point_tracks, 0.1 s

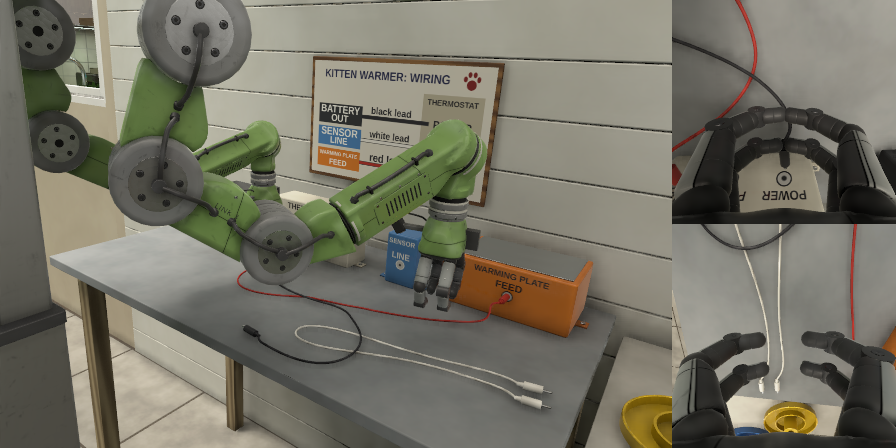R 168 130 828, -4 95 30, 42 -26 87, 35, tips 18 -25 131, 18 25 131, -18 25 130, -18 -25 130. L -179 45 1240, -3 95 32, -77 -23 60, 0, tips 18 6 132, 18 -5 132, -18 -9 130, -18 9 130. Base. Camera 466, 5 -95 -30
0: (444.1, 233.0, 0.791)
1: (432.3, 308.3, 0.804)
2: (440.3, 295.2, 0.851)
3: (0.018, -0.025, 0.131)
4: (0.018, 0.025, 0.131)
5: (-0.018, 0.025, 0.130)
6: (-0.018, -0.025, 0.130)
10: (262.5, 194.5, 1.202)
11: (260.3, 240.2, 1.246)
12: (265.8, 242.2, 1.234)
13: (0.018, 0.006, 0.132)
14: (0.018, -0.005, 0.132)
15: (-0.018, -0.009, 0.130)
16: (-0.018, 0.009, 0.130)
base: (0.000, 0.000, 0.000)

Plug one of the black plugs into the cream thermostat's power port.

0: (444.0, 233.0, 0.791)
1: (432.2, 308.1, 0.804)
2: (440.2, 295.2, 0.851)
10: (262.7, 194.4, 1.202)
11: (260.7, 240.0, 1.246)
12: (266.3, 242.0, 1.234)
13: (0.018, 0.001, 0.128)
14: (0.018, 0.005, 0.127)
15: (-0.018, -0.005, 0.128)
16: (-0.018, 0.004, 0.128)
